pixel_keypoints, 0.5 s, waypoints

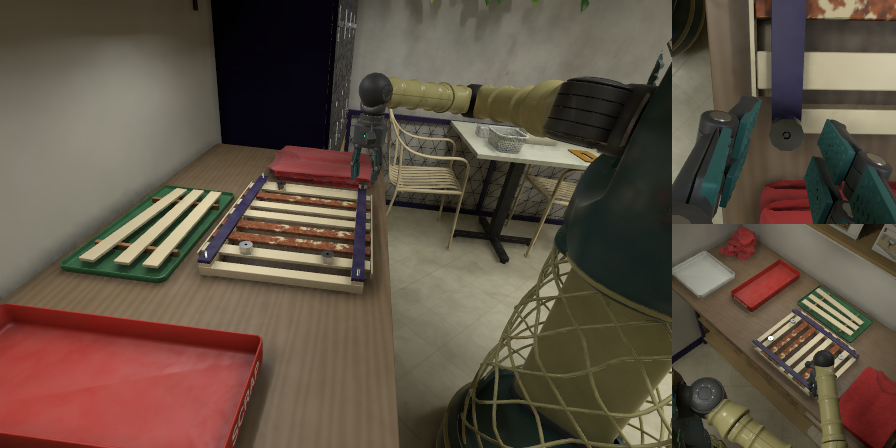R 84 -146 1033, -8 87 49, -93 -24 27, 45. Base. Camera 457, 8 -87 -49

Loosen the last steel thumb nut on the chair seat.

R532375511533436514520433507 B500500500
